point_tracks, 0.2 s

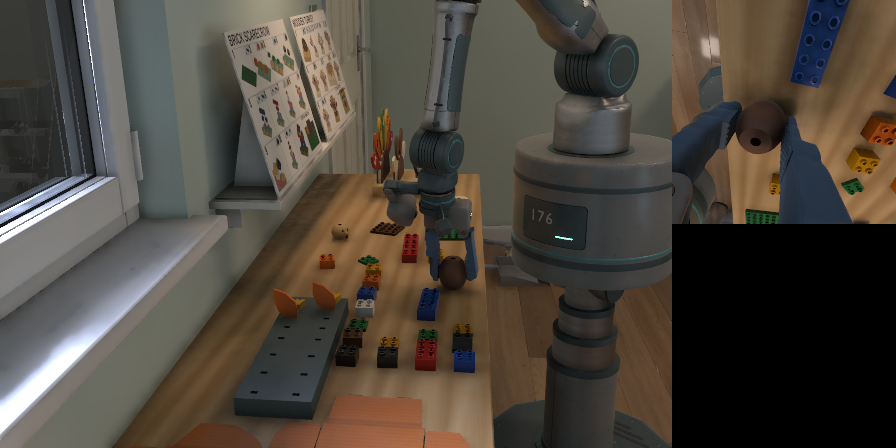R 199 92 1413, 8 90 44, -96 -5 29, 52. Base. Camera 569, -4 -95 -31
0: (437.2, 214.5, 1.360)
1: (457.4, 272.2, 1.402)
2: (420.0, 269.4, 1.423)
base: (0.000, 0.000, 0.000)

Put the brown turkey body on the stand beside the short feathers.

0: (437.0, 203.6, 1.357)
1: (454.6, 261.6, 1.401)
2: (422.3, 259.3, 1.419)
